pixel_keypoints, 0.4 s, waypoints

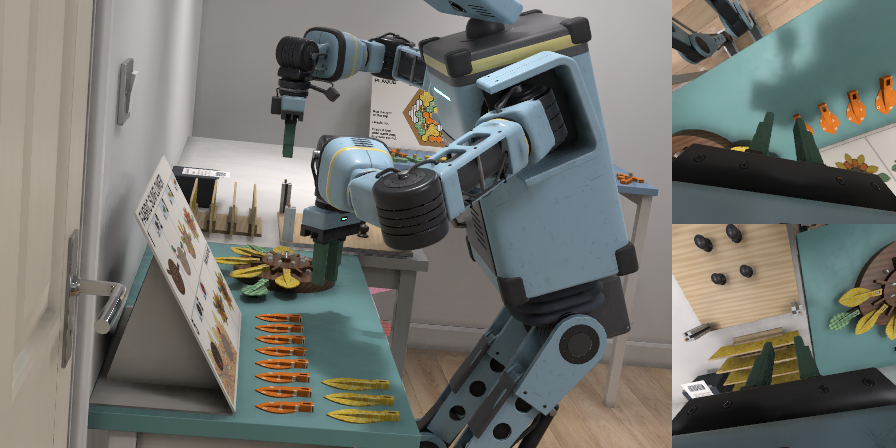R -104 -159 2351, -11 97 22, 7 23 -97, 28. L -19 89 1861, -12 97 23, -57 12 -81, 29. Base. Camera 587, 11 -97 -22

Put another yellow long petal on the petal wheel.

R457307500 L522510411510627409514614415 B500500500
